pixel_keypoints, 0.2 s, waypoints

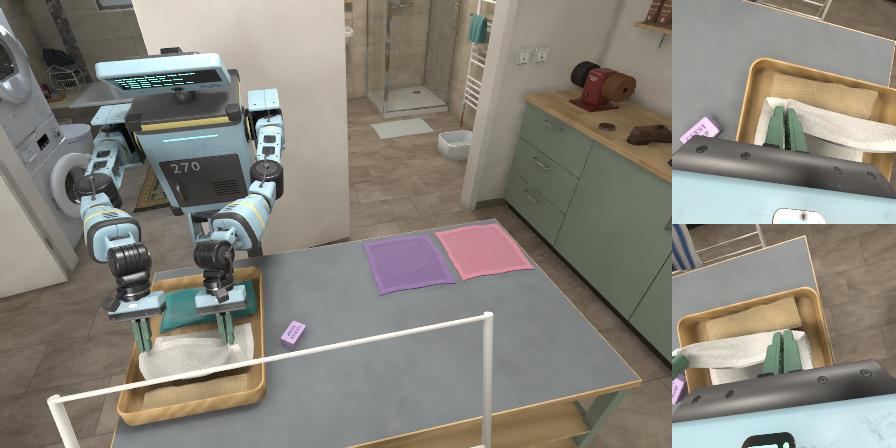R -447 285 909, 11 98 14, -98 13 -12, 3. L -263 278 945, 12 98 15, -99 13 -11, 5. Base. Camera 910, -4 -80 -60

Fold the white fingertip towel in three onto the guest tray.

R306612535319681538313682539 L387604526389671533401669534 B500500500
